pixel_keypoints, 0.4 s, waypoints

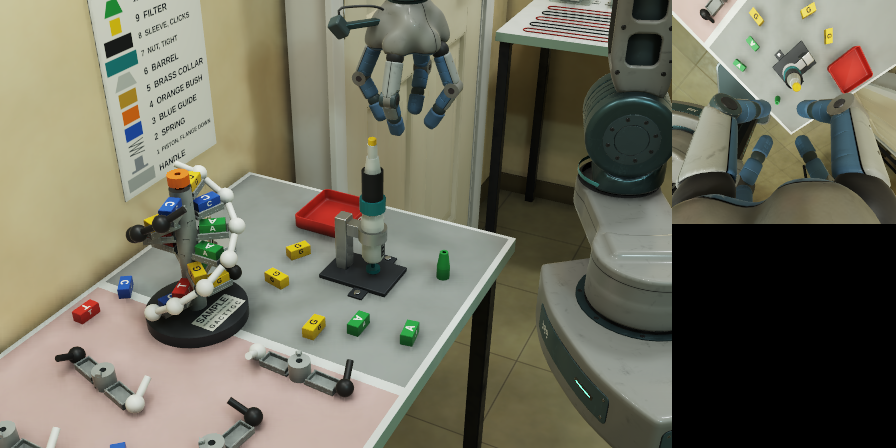R 97 -154 1117, 3 86 52, 41 -48 78, 52, tips 0 -36 158, 35 0 157, 0 36 157, -36 0 157. Base. Camera 727, -3 -85 -52

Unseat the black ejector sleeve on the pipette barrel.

R535231511512364524559347498i500500500m500500500 B500500500
